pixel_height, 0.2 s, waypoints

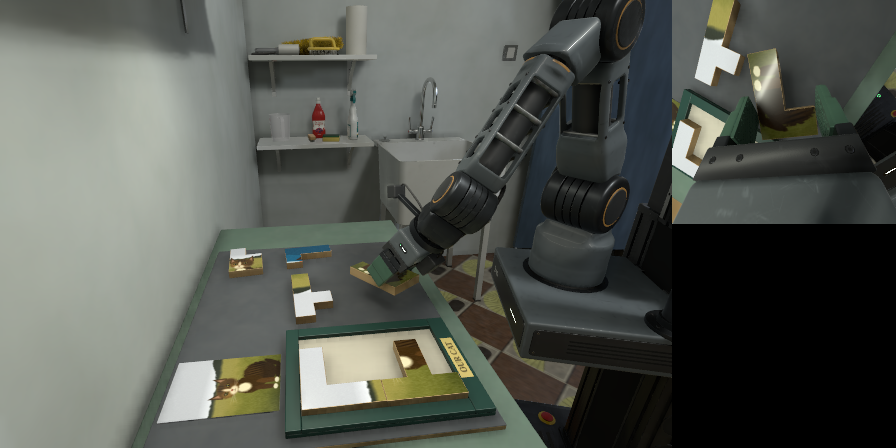R 99 331 576, -45 80 41, 73 6 68, 70. Camera 417, 0 39 92, 100 1 0

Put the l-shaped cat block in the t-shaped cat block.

R392268088499480500491
